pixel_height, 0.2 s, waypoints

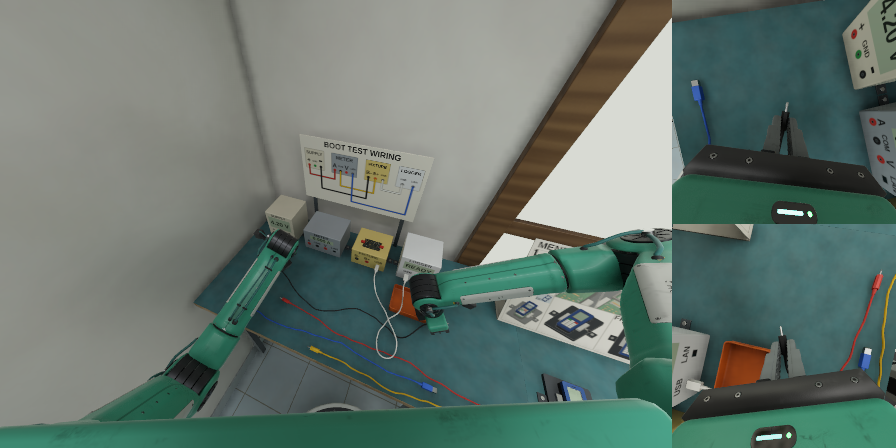R 307 689 269, 43 90 0, 0 0 -100, 11. L -216 688 478, -30 91 29, 69 0 72, 11. Base. Camera 775, 0 71 71, 100 0 0

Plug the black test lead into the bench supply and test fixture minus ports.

R423312092500481501489 L276260094501519500489
